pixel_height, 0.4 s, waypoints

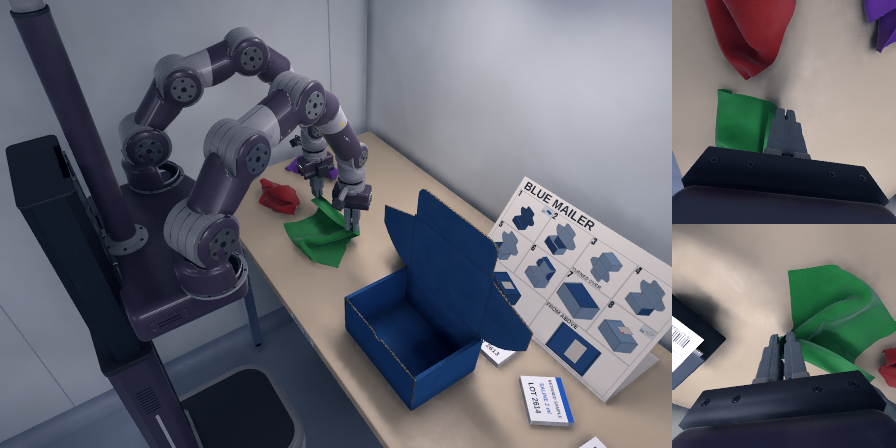R 22 863 990, 0 100 -1, -97 0 23, 9. L -79 871 1151, -1 100 0, 85 1 52, 2. Base. Camera 951, -2 66 75, 100 3 0

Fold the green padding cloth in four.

R348214126498511502497 L312182117498500502501 B500500500
